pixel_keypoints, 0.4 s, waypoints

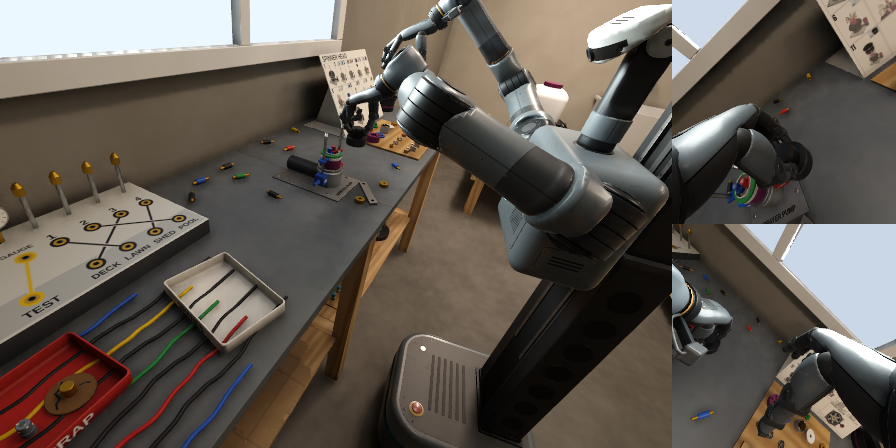R 205 -470 981, -13 81 57, -94 -28 18, 96, tips 17 -13 122, 29 106 123, 6 107 125, -18 107 121. L 65 -276 952, -12 81 57, 88 35 -31, 28, tips 17 -24 123, 26 -69 125, 6 -69 124, -13 -42 57. Base. Camera 442, 13 -81 -57

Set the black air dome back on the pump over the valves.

R577196499586271500548260500t500500500 L524244409523321418512316414t501486496i499508498m500507498r500501500 B500500500
